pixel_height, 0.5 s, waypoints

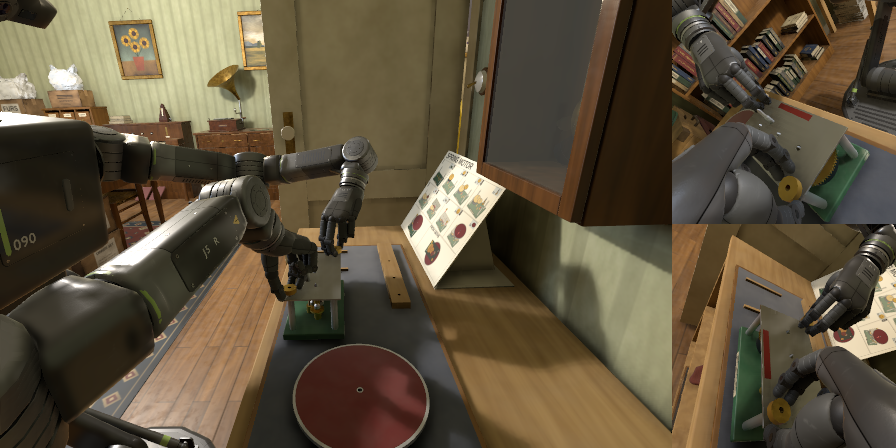R -97 313 522, 2 100 4, 46 -4 89, 27, tips 15 26 125, 24 68 125, 6 68 125, -10 40 66, -21 39 59. L -11 313 689, -2 100 -4, 45 5 89, 28, tips 15 -26 124, 24 -68 125, 6 -68 125, -10 -41 66, -22 -39 59. Base. Camera 431, -1 35 94, 100 3 0

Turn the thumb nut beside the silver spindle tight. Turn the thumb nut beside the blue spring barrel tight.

R281284119500500500501t500500500i500500500m500501500r500500500l500500500 L340247117500501500501t500500500i500499500m500500500r500501500l500500500 B500500500
